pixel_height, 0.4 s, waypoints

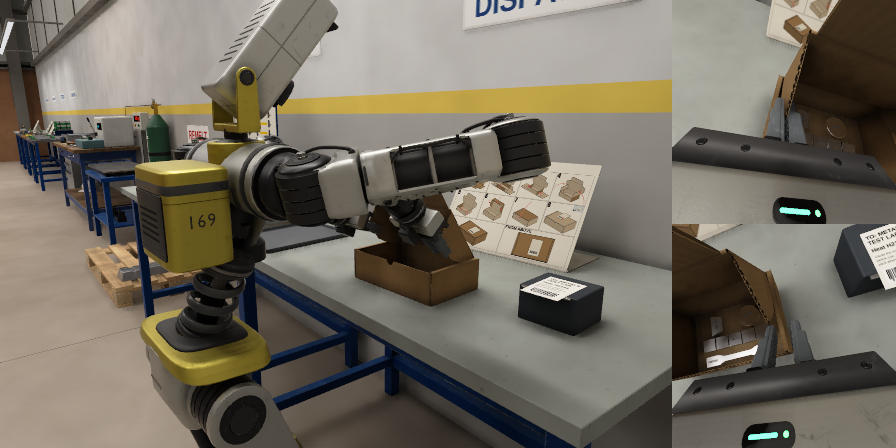R 217 301 1026, 56 73 40, 57 1 -82, 20. L 94 308 1243, 68 46 57, 66 -4 -75, 2. Base. Camera 431, 0 23 97, 100 2 0

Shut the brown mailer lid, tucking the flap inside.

R466227180480460515511 L374228124499500501498 B499500500
